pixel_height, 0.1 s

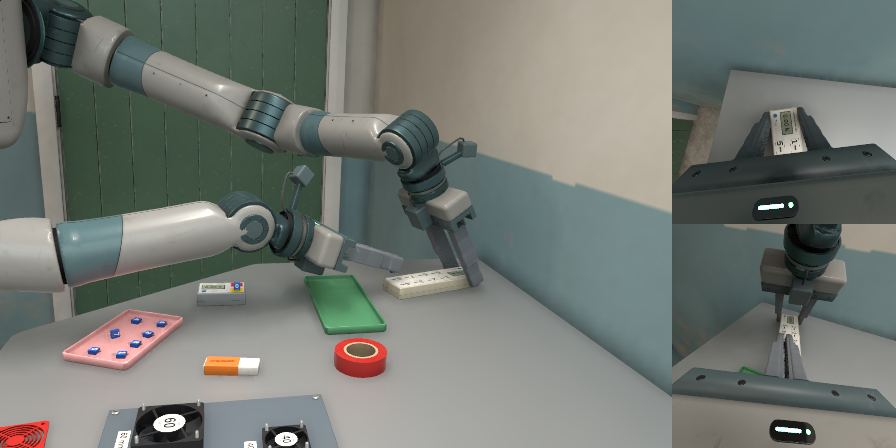R 99 282 858, 83 34 44, 47 -1 -88, 4. L 226 312 909, 44 87 23, 47 -1 -88, 50. Camera 332, 1 25 97, 100 -4 0

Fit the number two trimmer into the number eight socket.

R391262048500500500496 L461271020500500500490
